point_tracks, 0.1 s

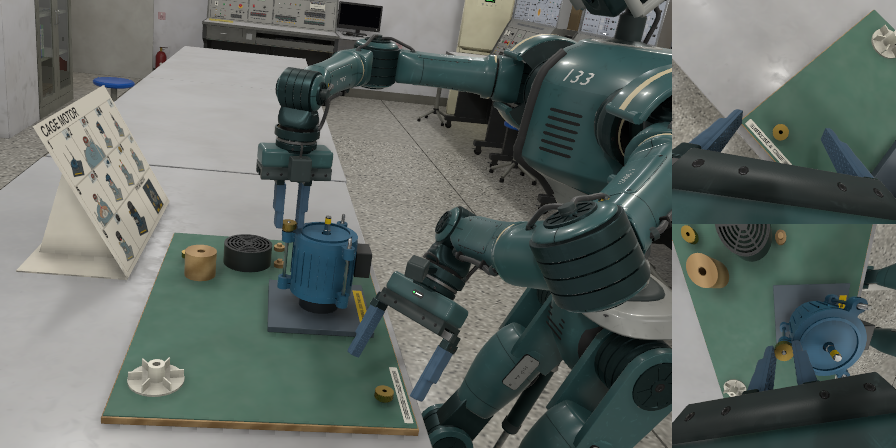R -75 -7 1053, -11 93 34, 95 0 31, 24. L 69 194 878, -50 86 -6, -65 -33 68, 110. Base. Camera 540, 11 -93 -35
0: (295.0, 146.3, 1.012)
1: (274.9, 218.6, 1.046)
2: (301.3, 218.7, 1.060)
10: (430.3, 289.6, 0.884)
11: (353.8, 344.9, 0.922)
12: (422.0, 391.9, 0.833)
base: (0.000, 0.000, 0.000)

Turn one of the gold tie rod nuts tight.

0: (294.9, 146.2, 1.011)
1: (278.7, 218.1, 1.050)
2: (297.5, 219.2, 1.055)
10: (430.4, 289.4, 0.884)
11: (353.7, 344.5, 0.922)
12: (421.9, 391.7, 0.833)
